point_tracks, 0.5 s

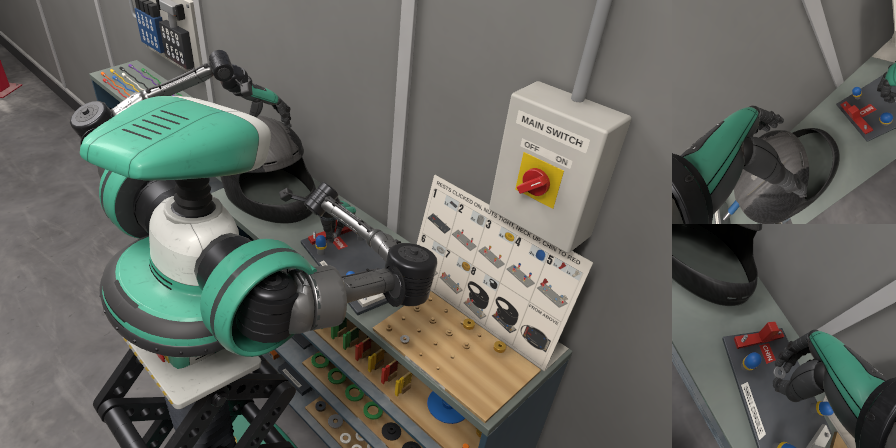R -7 26 1559, 1 77 64, 36 -60 71, 14, tips 14 30 125, 24 60 125, 7 58 125, -10 42 58, -22 41 52. L -182 -256 1584, -1 78 62, -86 32 -41, 96, tips 15 12 123, 21 -106 124, 4 -106 125, -13 -107 122, -28 -104 102. Base. Camera 1095, 0 -78 -62
0: (331.6, 196.8, 1.482)
1: (330.0, 236.9, 1.547)
2: (334.7, 229.0, 1.571)
3: (0.014, 0.030, 0.125)
4: (0.024, 0.060, 0.125)
5: (0.007, 0.058, 0.125)
6: (-0.010, 0.042, 0.058)
7: (-0.022, 0.041, 0.052)
10: (264.1, 86.1, 1.510)
11: (247.3, 133.0, 1.561)
12: (286.3, 122.2, 1.608)
13: (0.015, 0.012, 0.123)
14: (0.021, -0.106, 0.124)
15: (0.004, -0.106, 0.125)
16: (-0.013, -0.107, 0.122)
17: (-0.028, -0.104, 0.102)
base: (0.000, 0.000, 0.000)

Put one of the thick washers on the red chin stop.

0: (312.5, 187.9, 1.559)
1: (313.1, 224.8, 1.630)
2: (315.6, 220.3, 1.644)
3: (0.015, 0.036, 0.123)
4: (0.023, 0.057, 0.124)
5: (0.007, 0.056, 0.125)
6: (-0.010, 0.042, 0.057)
7: (-0.022, 0.041, 0.053)
10: (264.0, 86.0, 1.510)
11: (247.2, 133.0, 1.561)
12: (286.3, 122.2, 1.608)
